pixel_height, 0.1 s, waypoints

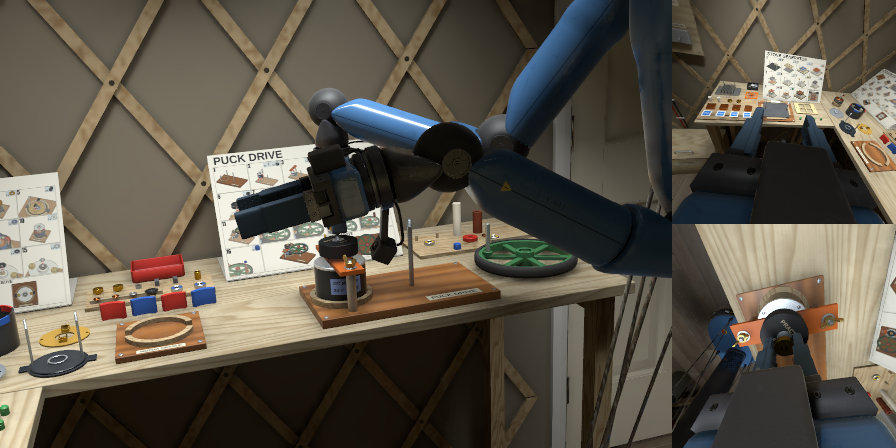R -23 364 1342, 0 100 0, -25 0 97, 27. L -106 187 750, -97 20 -10, -10 0 100, 56. Base. Camera 531, -2 26 97, 100 7 0

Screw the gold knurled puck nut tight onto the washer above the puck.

R336229157500501500474 L248214345499500499500 B499500500
